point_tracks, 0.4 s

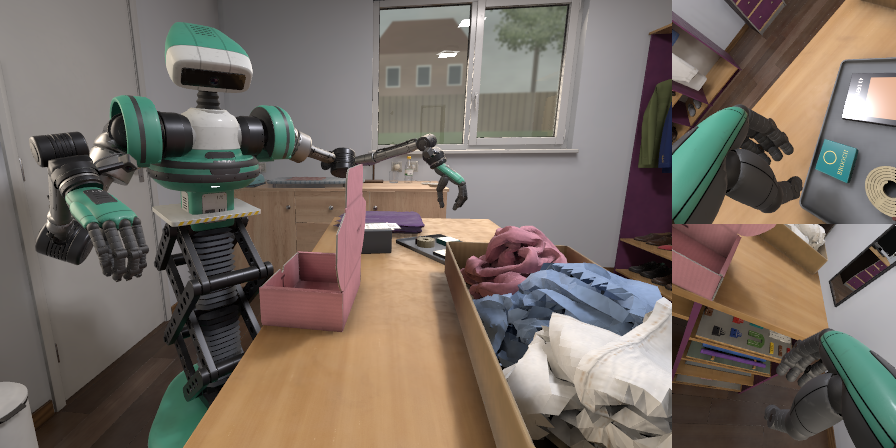R -349 72 599, 2 98 19, 88 7 -46, 36, tips 14 21 124, 21 72 125, 4 73 125, -12 73 122, -27 75 109. L 379 -64 1218, -8 96 27, -94 -17 31, 26, tips 15 -26 124, 21 -67 126, 4 -68 125, -13 -68 121, -27 -70 109. Base. Camera 1131, -1 -98 -21
0: (113.0, 194.3, 0.576)
1: (112.8, 264.9, 0.612)
2: (133.7, 269.0, 0.586)
3: (0.014, 0.021, 0.124)
4: (0.021, 0.072, 0.125)
5: (0.004, 0.073, 0.125)
6: (-0.012, 0.073, 0.122)
7: (-0.027, 0.075, 0.109)
10: (454.2, 168.3, 1.185)
11: (440.9, 203.0, 1.225)
12: (455.1, 205.1, 1.211)
13: (0.015, -0.026, 0.124)
14: (0.021, -0.067, 0.126)
15: (0.004, -0.068, 0.125)
16: (-0.013, -0.068, 0.121)
17: (-0.027, -0.070, 0.109)
base: (0.000, 0.000, 0.000)

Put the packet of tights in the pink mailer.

0: (112.8, 194.3, 0.576)
1: (112.6, 264.9, 0.612)
2: (133.6, 269.1, 0.586)
4: (0.021, 0.073, 0.125)
10: (457.4, 179.6, 1.134)
11: (445.2, 215.4, 1.180)
12: (458.8, 218.5, 1.149)
14: (0.020, -0.067, 0.125)
